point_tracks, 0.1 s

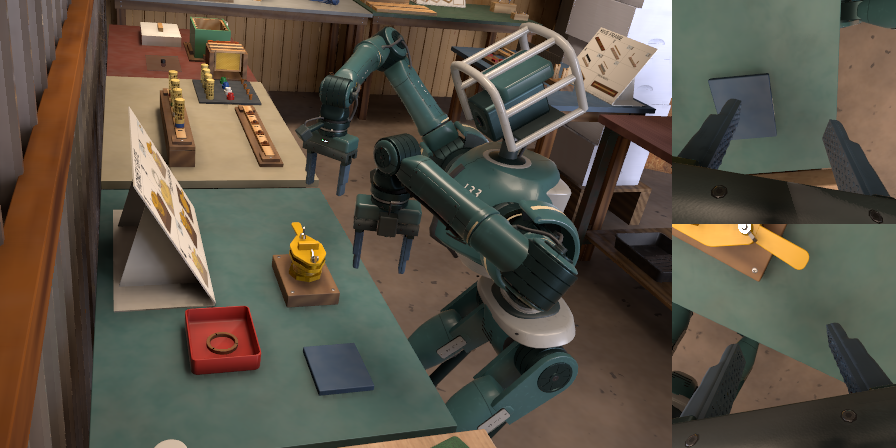R -23 -88 1480, -13 88 45, -84 -34 43, 70. L 77 69 1197, -11 88 46, 99 12 1, 70. Base. Camera 787, 12 -88 -46
0: (331.1, 131.4, 1.426)
1: (341.6, 189.5, 1.461)
2: (307.6, 176.7, 1.500)
10: (388.1, 201.4, 1.142)
11: (403.3, 264.8, 1.198)
12: (353.1, 258.9, 1.197)
base: (0.000, 0.000, 0.000)

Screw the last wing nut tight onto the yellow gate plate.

0: (334.3, 127.4, 1.439)
1: (344.8, 184.9, 1.475)
2: (311.1, 172.4, 1.513)
10: (388.1, 201.5, 1.142)
11: (403.3, 265.0, 1.198)
12: (353.0, 259.0, 1.197)
